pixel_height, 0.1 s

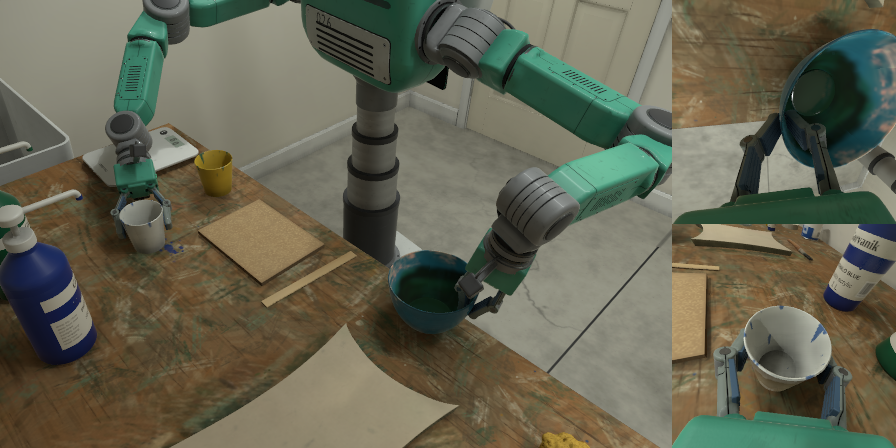R -351 634 787, 29 40 -87, -95 0 -32, 69. L 205 613 571, -20 97 13, -83 -24 51, 5. Base. Camera 678, 0 62 78, 100 0 0

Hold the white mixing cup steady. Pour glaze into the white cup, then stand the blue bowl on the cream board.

R144226044500500500497 L467290097498500500495 B500500500
